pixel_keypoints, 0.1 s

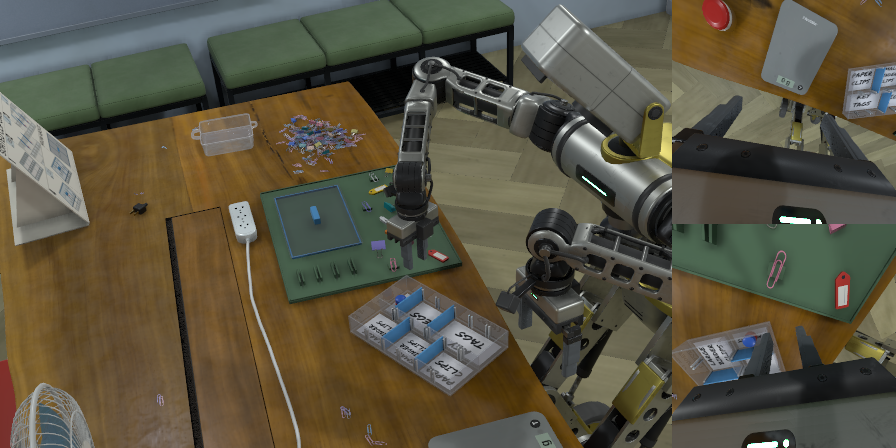R 171 75 1889, 10 81 58, 73 -45 51, 33. L 325 185 1348, 10 81 57, -37 -50 78, 110. Base. Camera 1238, -10 -81 -57

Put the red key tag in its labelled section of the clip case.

R585466518 L711588500 B500500500
